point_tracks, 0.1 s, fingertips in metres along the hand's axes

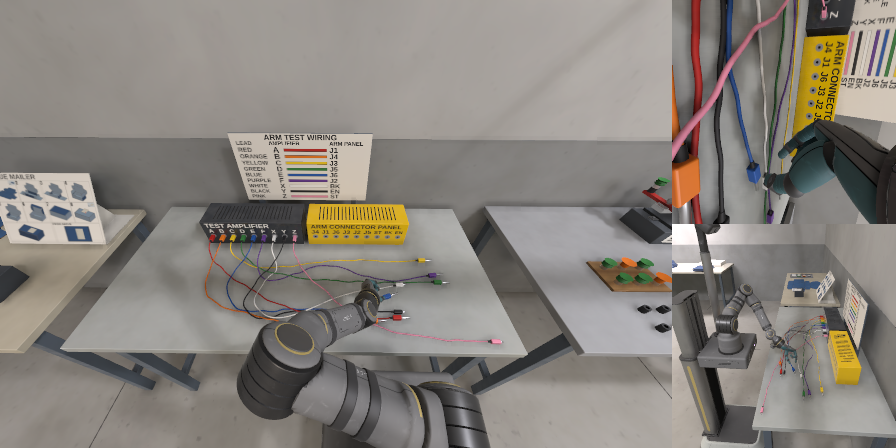R 146 230 786, 67 35 65, -32 -66 68, 15, tips 13 20 104, 13 59 105, 6 37 62. Base. Camera 760, 0 -72 -70
0: (356.8, 285.6, 0.707)
1: (381.1, 296.3, 0.774)
2: (376.5, 287.3, 0.797)
3 thumb: (0.013, 0.020, 0.104)
4 index: (0.013, 0.059, 0.105)
5 middle: (0.006, 0.037, 0.062)
base: (0.000, 0.000, 0.000)

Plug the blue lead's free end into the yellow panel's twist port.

0: (359.1, 286.2, 0.714)
1: (382.9, 296.8, 0.781)
2: (378.3, 287.9, 0.805)
4 index: (0.013, 0.058, 0.105)
